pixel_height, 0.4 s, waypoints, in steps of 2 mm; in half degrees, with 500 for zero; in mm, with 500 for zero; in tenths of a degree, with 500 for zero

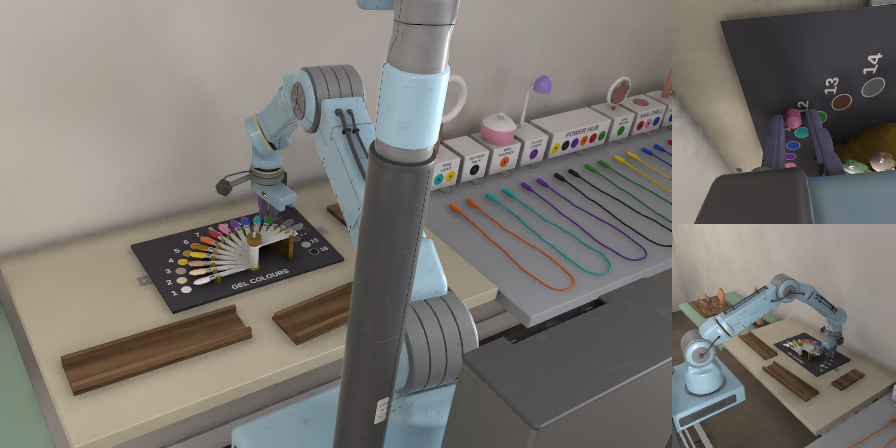R -78 853 1287, 0 100 0, 65 0 -76, 22. Base. Camera 1679, 5 56 83, 100 -8 0

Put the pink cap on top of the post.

R264214412500500500478 B500500500
